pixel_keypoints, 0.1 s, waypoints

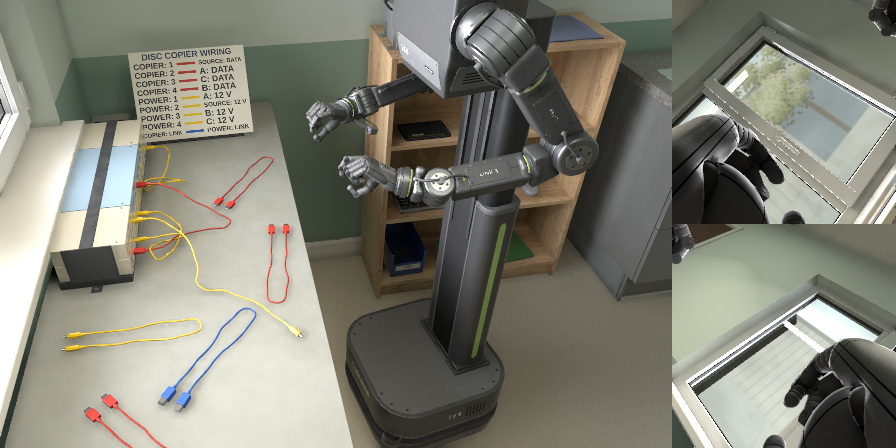R -59 -213 1442, -68 72 -13, -20 -35 -92, 13, tips 14 21 90, 14 58 91, 5 36 63, -9 34 56, -18 33 50. L 15 -89 1289, -87 41 27, 48 81 33, 13, tips 14 -22 91, 14 -58 91, 5 -37 62, -9 -34 56, -18 -33 50. Base. Camera 1783, 1 -79 -62

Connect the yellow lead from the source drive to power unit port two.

R508316500476373502473361498i500500500m500500500r500500500l501500499 L555401500511449501501426499t500501500i500500500m500500499r500500500l500500500 B499500510
